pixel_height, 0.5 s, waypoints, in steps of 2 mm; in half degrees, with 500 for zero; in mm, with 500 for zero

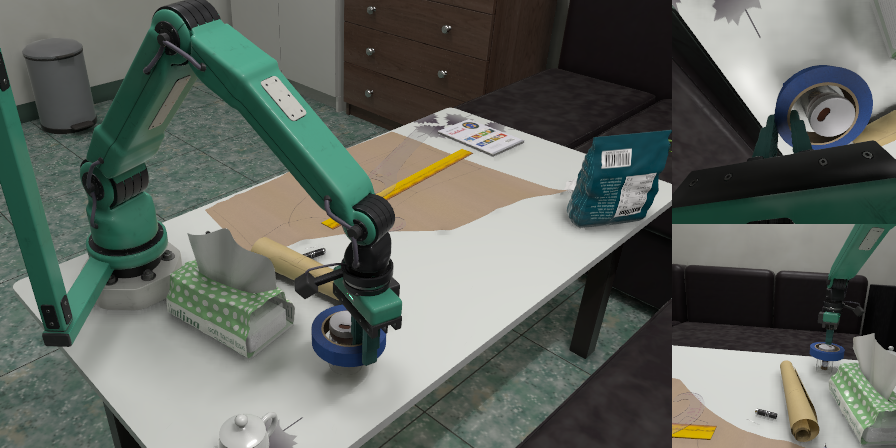R 41 656 716, 0 100 0, -47 0 89, 18. Camera 1230, 0 53 85, 100 0 0

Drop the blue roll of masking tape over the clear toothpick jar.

R363359277500501500482
